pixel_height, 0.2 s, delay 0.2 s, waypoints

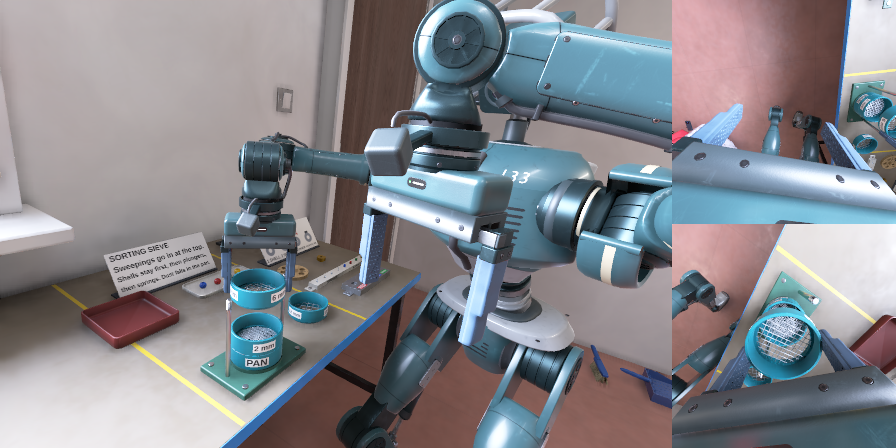R -106 281 551, 1 100 0, -98 1 -22, 91. L 88 148 295, 0 100 0, -61 0 79, 110. Base. Camera 439, 3 28 96, 100 -10 0

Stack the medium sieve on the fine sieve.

R258286151500500500495 L414295291 B499500500
